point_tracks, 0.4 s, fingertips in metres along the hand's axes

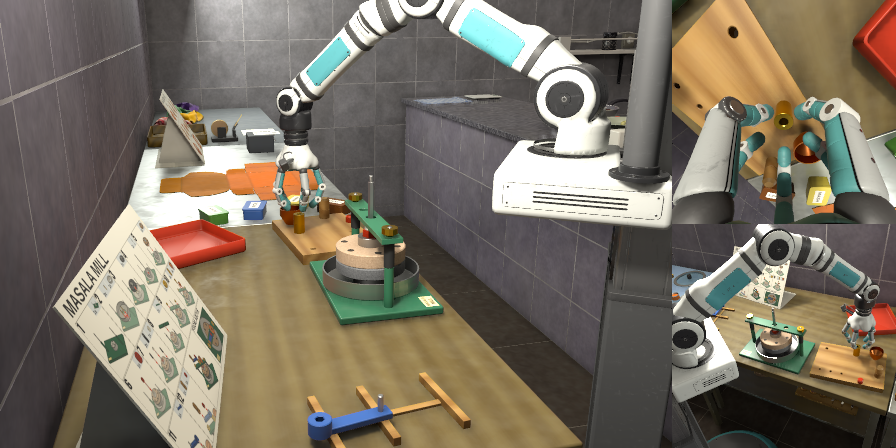R -94 -53 1589, 2 96 29, -37 -27 89, 51, tips 0 -33 146, 32 -10 146, 20 27 146, -19 27 146, -32 -10 147. Base. Camera 1375, -1 -95 -30
0: (295.7, 154.6, 1.554)
1: (301.9, 205.3, 1.557)
2: (293.0, 198.6, 1.620)
3 thumb: (0.000, -0.033, 0.146)
4 index: (0.032, -0.010, 0.146)
5 middle: (0.020, 0.027, 0.146)
6 ring: (-0.019, 0.027, 0.146)
7 little: (-0.032, -0.010, 0.147)
base: (0.000, 0.000, 0.000)

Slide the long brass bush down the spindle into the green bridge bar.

0: (295.8, 158.3, 1.557)
1: (301.9, 209.0, 1.561)
2: (293.0, 202.0, 1.624)
3 thumb: (0.000, -0.032, 0.146)
5 middle: (0.020, 0.026, 0.146)
6 ring: (-0.020, 0.027, 0.146)
base: (0.000, 0.000, -0.001)
